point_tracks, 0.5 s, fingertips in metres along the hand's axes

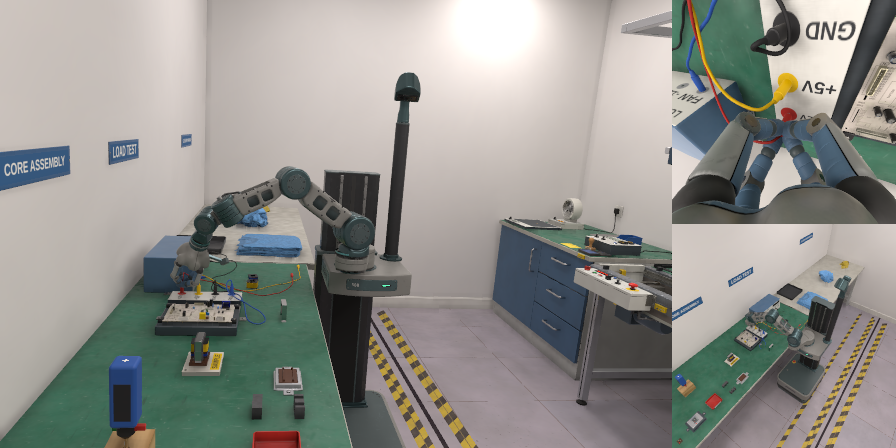R -502 191 1632, -44 77 46, -61 13 -79, 0, tips 0 -9 156, 7 0 154, 0 9 157, -14 0 157. Base. Camera 607, 6 -98 -18
0: (193.2, 253.9, 1.576)
1: (184.7, 280.5, 1.639)
2: (179.5, 281.8, 1.624)
3 thumb: (0.000, -0.009, 0.156)
4 index: (0.007, 0.000, 0.154)
5 middle: (0.000, 0.009, 0.157)
6 ring: (-0.014, 0.000, 0.157)
base: (0.000, 0.000, 0.000)

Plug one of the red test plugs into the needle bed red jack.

0: (193.0, 260.9, 1.585)
1: (184.9, 287.1, 1.649)
2: (179.7, 288.5, 1.633)
3 thumb: (0.000, 0.018, 0.135)
4 index: (-0.030, 0.000, 0.123)
5 middle: (0.000, -0.033, 0.118)
6 ring: (0.030, 0.000, 0.119)
